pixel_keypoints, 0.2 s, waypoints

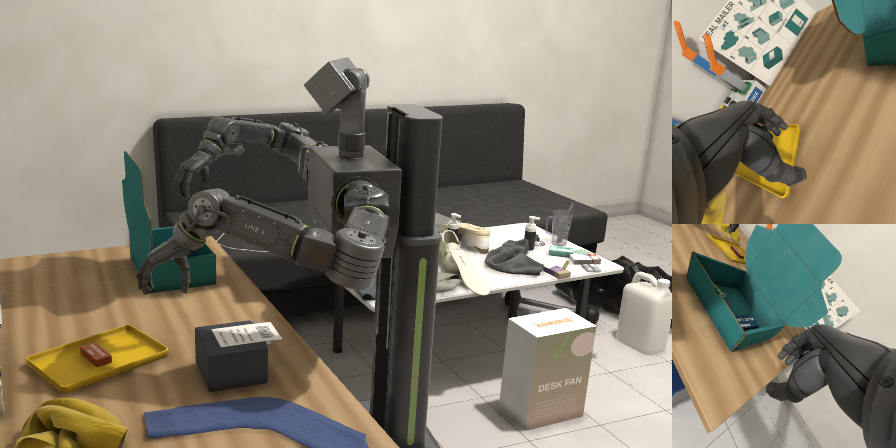R -386 -81 2113, -13 98 17, -63 5 -78, 35, tips 12 15 104, 18 63 105, 3 63 106, -11 64 102, -23 66 92. L -339 127 1564, -2 95 31, 100 4 -6, 58, tips 13 -4 104, 18 -74 105, 3 -74 106, -11 -75 102, -23 -74 92. Base. Camera 1499, 3 -95 -31

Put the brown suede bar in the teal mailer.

R362388500366453502348454499t500500501i500501500m500500500r500500500l500500500 L307520480331605486287607474t500500500i500500500m500500500r500501500 B500500500
